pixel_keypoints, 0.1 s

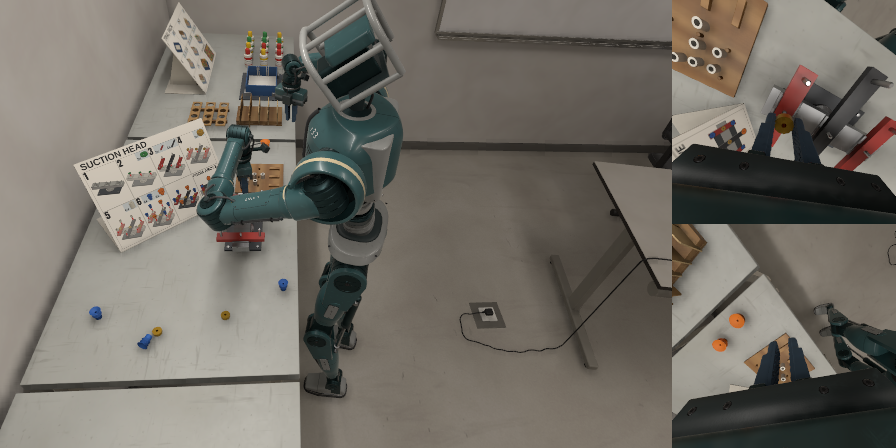R -171 -405 1656, -8 69 72, 94 30 -18, 14. L -311 -126 1474, -8 69 72, 33 70 -63, 24. Base. Camera 1970, 7 -69 -72

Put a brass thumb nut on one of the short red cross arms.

L405403501409449504407440499 B500500500
